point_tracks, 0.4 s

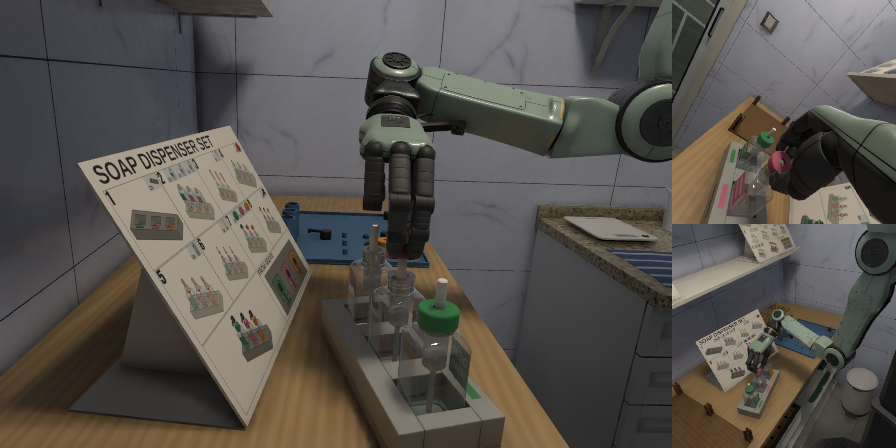R 76 20 536, -7 99 -9, -5 -9 -99, 32, tips 20 30 148, 31 81 150, 8 82 149, -14 51 68. Base. Camera 341, 4 -96 -28
0: (408.8, 136.1, 0.547)
1: (400.2, 241.6, 0.563)
2: (404.6, 239.1, 0.510)
3: (0.020, 0.030, 0.148)
4: (0.031, 0.081, 0.150)
5: (0.008, 0.082, 0.149)
6: (-0.014, 0.051, 0.068)
base: (0.000, 0.000, 0.000)

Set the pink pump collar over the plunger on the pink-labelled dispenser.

0: (411.0, 136.7, 0.523)
1: (401.6, 243.4, 0.550)
2: (404.5, 247.3, 0.513)
3: (0.020, 0.039, 0.147)
4: (0.030, 0.076, 0.149)
5: (0.008, 0.078, 0.148)
6: (-0.014, 0.051, 0.067)
